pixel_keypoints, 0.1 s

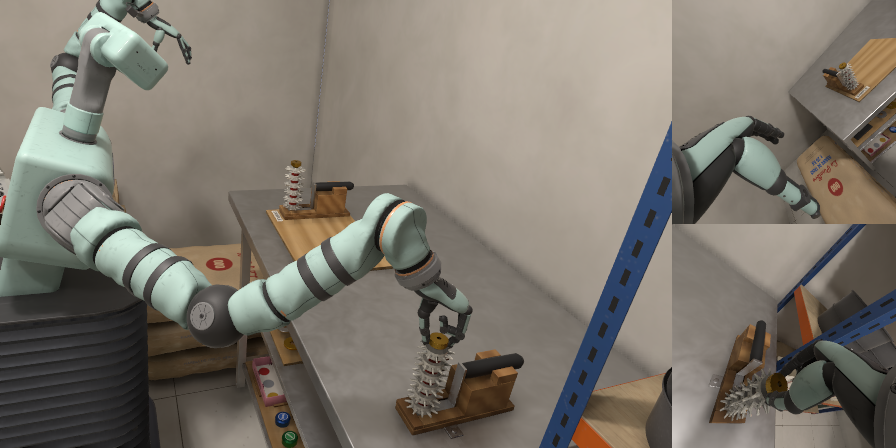R 154 172 752, -12 90 43, 98 17 -8, 12, tips 12 22 105, 14 56 105, 5 38 59. L -469 -464 1420, -12 90 43, -92 7 -39, 81, tips 13 10 103, 18 -89 104, 3 -89 105. Base. Camera 619, 11 -90 -43

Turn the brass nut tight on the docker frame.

R619567500588666500614673500t502496499i498505500m500500500 L333186500 B500500500
